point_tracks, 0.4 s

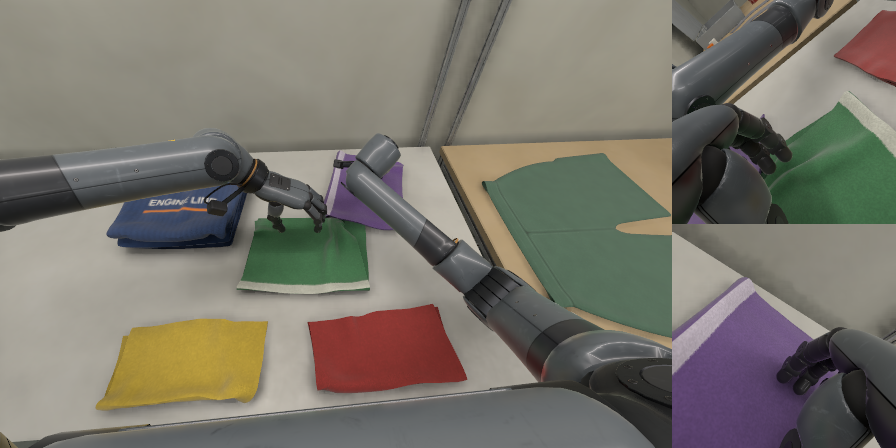R 96 -118 750, 1 58 81, 19 -80 57, 70, tips 17 3 124, 27 90 125, 6 90 125, -16 90 121. L -81 4 556, 6 61 79, -100 10 1, 62, tips 17 -8 124, 27 -86 125, 6 -86 125, -16 -86 121. Base. Head -5 52. Camera 1366, 0 -61 -79
0: (371.8, 150.5, 0.652)
1: (365.4, 194.5, 0.724)
2: (369.1, 172.9, 0.775)
3: (0.017, 0.003, 0.124)
4: (0.027, 0.090, 0.125)
5: (0.006, 0.090, 0.125)
6: (-0.016, 0.090, 0.121)
10: (286.3, 184.8, 0.461)
11: (279.6, 226.5, 0.556)
12: (316.5, 222.8, 0.555)
13: (0.017, -0.008, 0.124)
14: (0.027, -0.086, 0.125)
15: (0.006, -0.086, 0.125)
16: (-0.016, -0.086, 0.121)
base: (0.000, 0.000, 0.000)
head: (-0.086, 0.909)

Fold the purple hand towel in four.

0: (372.0, 151.2, 0.654)
1: (365.6, 195.0, 0.726)
2: (369.3, 173.5, 0.778)
10: (286.3, 184.8, 0.461)
11: (279.6, 226.5, 0.556)
12: (316.6, 222.8, 0.555)
13: (0.017, -0.007, 0.124)
